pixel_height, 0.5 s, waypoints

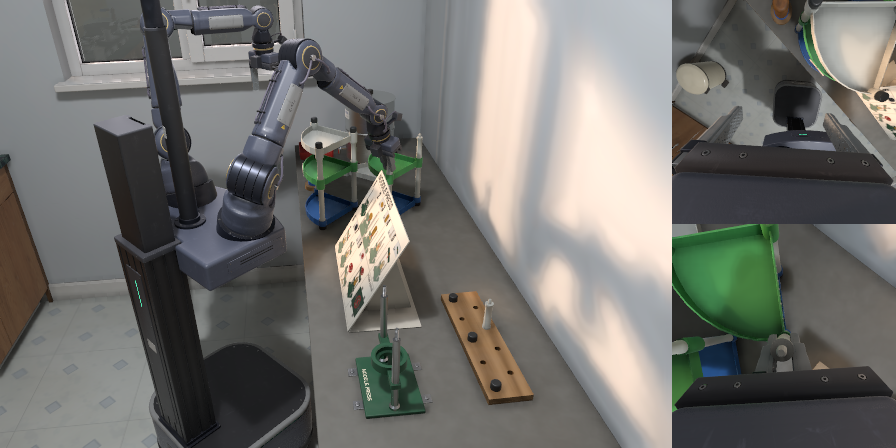R 153 720 1653, 26 93 27, 73 0 -69, 17. L -242 492 1792, 0 100 0, 71 0 -71, 110. Base. Camera 936, -1 49 87, 100 3 0

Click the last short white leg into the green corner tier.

R388166214500500501519 L266089443 B500500500
